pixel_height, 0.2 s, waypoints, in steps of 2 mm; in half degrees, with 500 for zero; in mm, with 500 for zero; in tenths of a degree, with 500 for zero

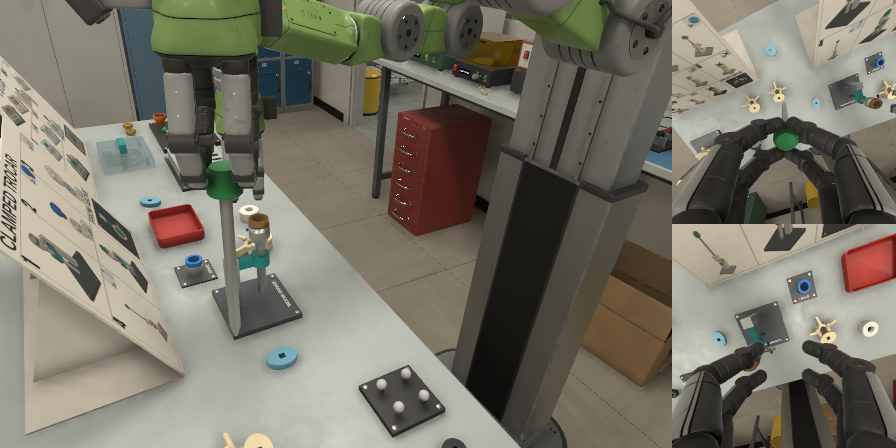R -130 329 659, 0 100 1, -21 -1 98, 41, tips 18 -29 147, 18 28 147, -18 29 147, -18 -29 147. L -84 162 348, 0 100 0, -7 0 100, 1, tips 19 10 145, 18 -7 145, -18 -5 145, -18 6 146. Base. Camera 1389, 2 52 86, 100 -4 0

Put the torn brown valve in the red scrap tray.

R243193532499500500501t500499500i500500500m500500500r500500500 L223169613500500500499t499495498i500511495m500510495r500489495 B500500500
